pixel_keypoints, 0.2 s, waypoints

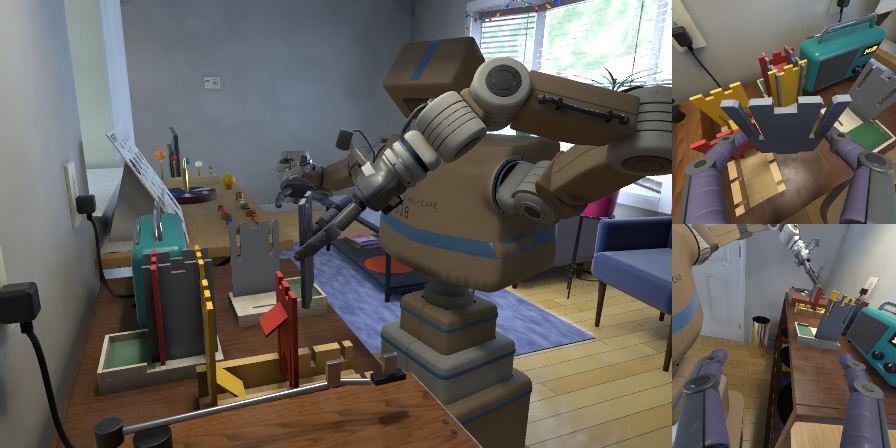R -68 -42 1152, 29 45 -84, -93 -8 -36, 126, tips 0 -74 146, 0 74 147. L -36 23 643, -76 61 22, 7 -25 97, 84, tips 0 54 146, 0 -47 147. Base. Camera 372, 0 -97 -25

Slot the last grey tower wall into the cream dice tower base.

R461444500499477500442468500 L525451532473511543452538578t500481500i500526497 B500500500
